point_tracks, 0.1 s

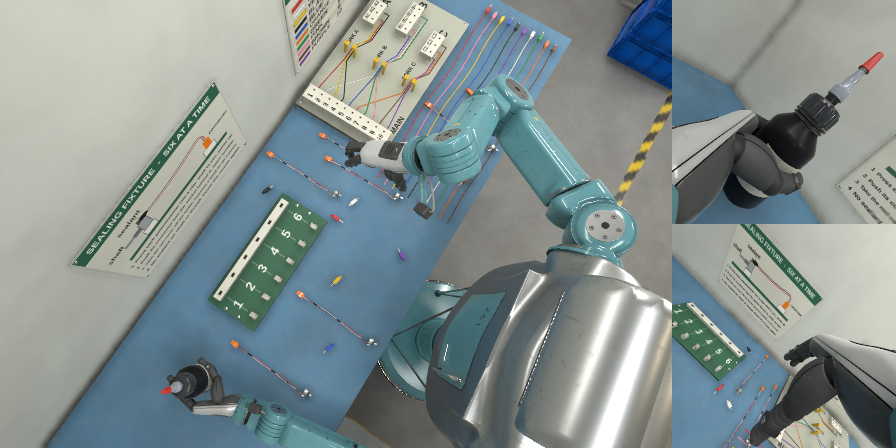R 79 -100 833, 0 20 98, -88 -46 10, 96, tips 15 -12 123, 21 106 124, 4 106 125. L -330 334 969, -50 -83 23, 86 -49 10, 49, tips 15 -22 124, 20 -97 126, 4 -75 126. Base. Camera 1139, 0 -20 -98
0: (381.4, 150.0, 0.716)
1: (401.2, 185.9, 0.828)
2: (349.0, 159.3, 0.839)
3: (0.015, -0.012, 0.123)
4: (0.021, 0.106, 0.124)
5: (0.004, 0.106, 0.125)
10: (214.1, 417.2, 0.941)
11: (204.7, 360.3, 0.972)
12: (177.7, 376.1, 0.965)
13: (0.015, -0.022, 0.124)
14: (0.020, -0.097, 0.126)
15: (0.004, -0.075, 0.126)
base: (0.000, 0.000, 0.000)

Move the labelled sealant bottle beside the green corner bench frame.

0: (381.5, 150.0, 0.716)
1: (401.3, 185.8, 0.828)
2: (349.1, 159.3, 0.839)
10: (197.9, 426.9, 0.937)
11: (180.1, 373.5, 0.967)
12: (159.9, 388.7, 0.960)
13: (0.017, -0.035, 0.122)
14: (0.020, -0.093, 0.128)
15: (0.005, -0.067, 0.124)
